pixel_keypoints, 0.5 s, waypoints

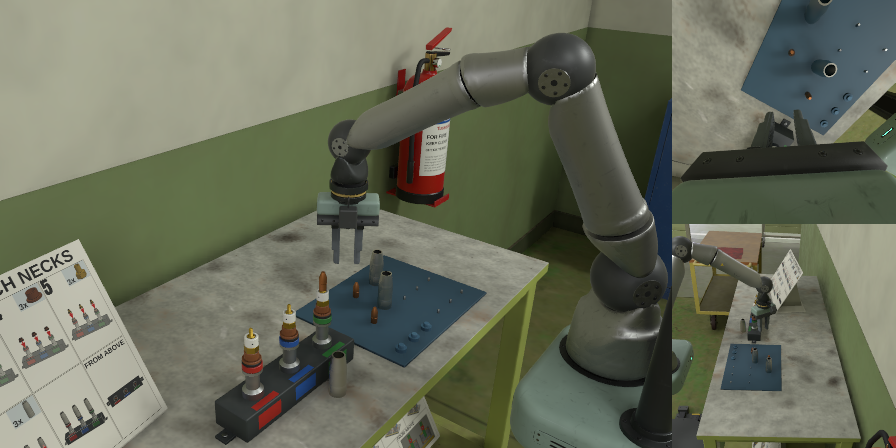R 20 60 1205, -2 91 42, 100 2 -1, 27. Base. Camera 1525, 2 -91 -42

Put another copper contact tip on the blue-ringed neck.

R521485584510571570528561591 B500500500
